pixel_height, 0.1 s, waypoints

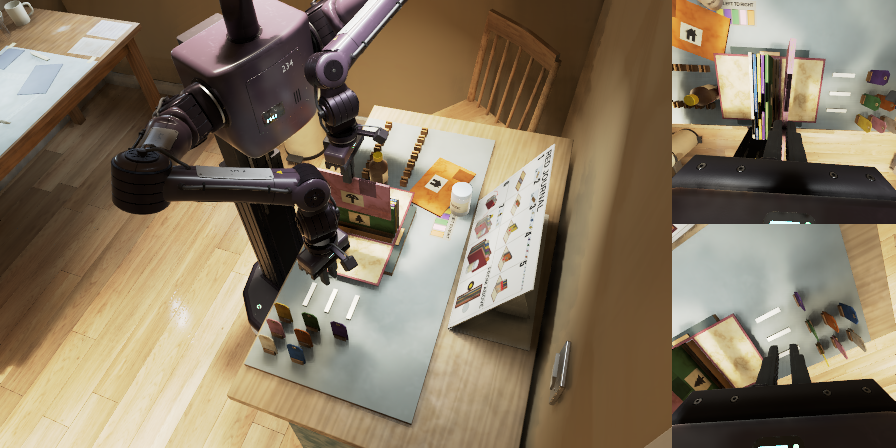R -120 987 619, 0 100 0, -69 0 -72, 14. L -64 893 833, 1 100 0, -41 0 -91, 5. Base. Camera 1185, -8 79 61, 99 10 0

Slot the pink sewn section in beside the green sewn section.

R329275198500500500500 L350193220499505501495 B500501500
